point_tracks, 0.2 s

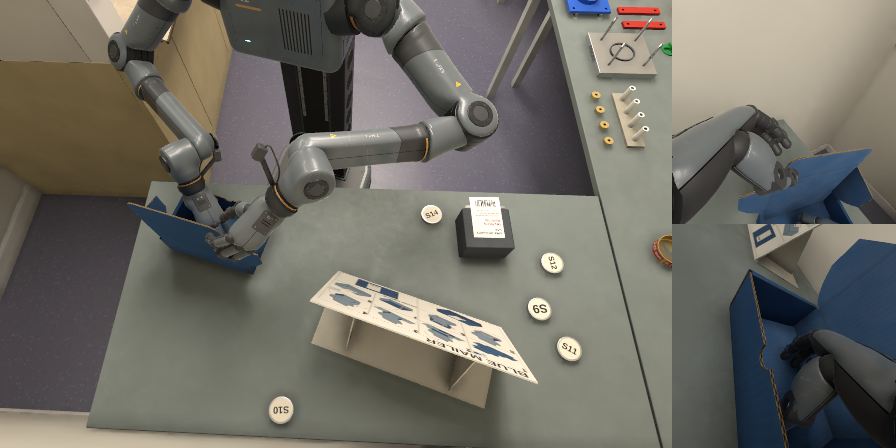R -313 8 1101, -5 47 88, 52 77 -38, 82, tips 15 -4 123, 28 95 124, 6 94 125, -17 95 121. L -223 8 790, -72 3 70, 31 -88 36, 29, tips 17 -24 123, 26 -70 124, 6 -70 125, -15 -70 121. Base. Camera 1020, -1 -41 -91
0: (208.8, 203.1, 0.995)
1: (210.8, 211.6, 1.120)
2: (226.6, 240.7, 1.082)
3: (0.015, -0.004, 0.123)
4: (0.028, 0.095, 0.124)
5: (0.006, 0.094, 0.125)
6: (-0.017, 0.095, 0.121)
10: (255.6, 225.3, 0.706)
11: (224.8, 215.9, 0.799)
12: (214.1, 238.5, 0.781)
13: (0.017, -0.024, 0.123)
14: (0.026, -0.070, 0.124)
15: (0.006, -0.070, 0.125)
16: (-0.015, -0.070, 0.121)
base: (0.000, 0.000, 0.000)

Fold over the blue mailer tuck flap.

0: (209.9, 205.1, 1.009)
1: (212.9, 215.2, 1.131)
2: (226.2, 239.7, 1.099)
3: (0.017, 0.001, 0.124)
4: (0.028, 0.093, 0.125)
10: (248.0, 226.5, 0.723)
11: (218.5, 217.2, 0.816)
12: (208.0, 239.6, 0.798)
13: (0.016, -0.024, 0.123)
14: (0.026, -0.069, 0.124)
15: (0.006, -0.069, 0.124)
16: (-0.014, -0.070, 0.121)
